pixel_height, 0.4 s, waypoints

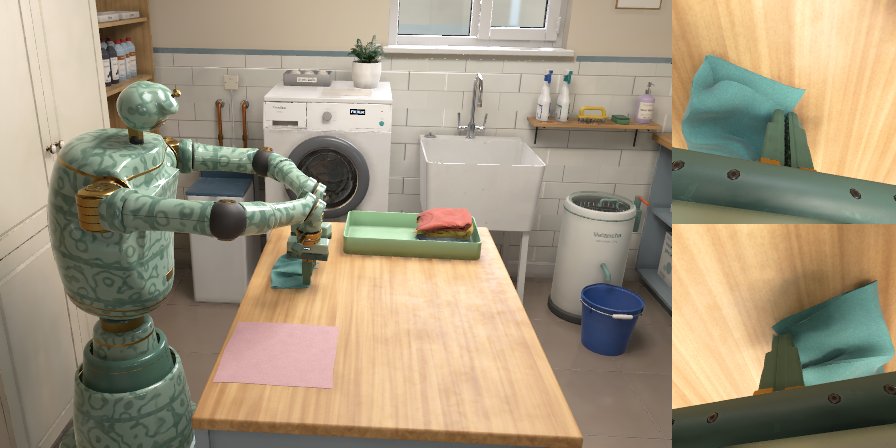R -71 764 1553, -4 100 4, -100 -5 8, 0. L -63 763 1670, 0 100 -6, 95 -2 -33, 2. Base. Camera 778, 0 36 93, 100 -1 0

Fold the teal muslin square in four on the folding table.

R306278016500499500500 L310262011500500500503 B500500500
